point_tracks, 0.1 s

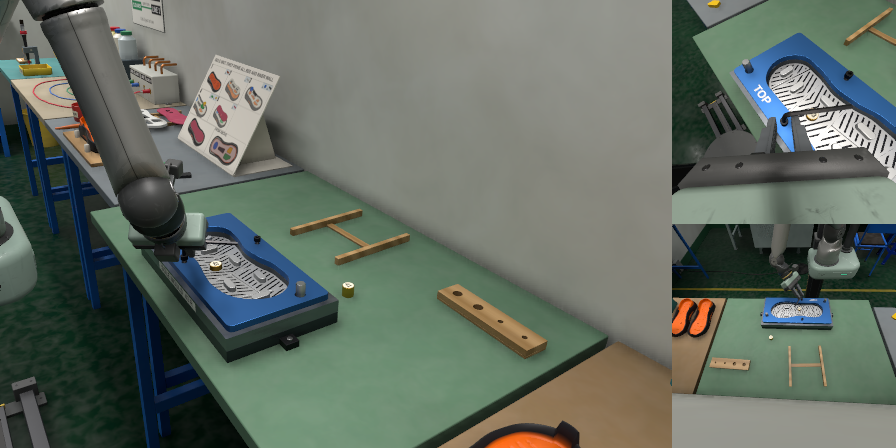R -266 45 960, -6 35 93, 100 2 5, 20. Base. Camera 538, 4 -91 -42
0: (165.0, 224.9, 0.848)
1: (168.9, 248.9, 0.959)
2: (192.7, 249.3, 0.961)
base: (0.000, 0.000, 0.000)

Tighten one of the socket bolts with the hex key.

0: (164.1, 223.5, 0.842)
1: (168.1, 247.9, 0.953)
2: (192.1, 248.3, 0.956)
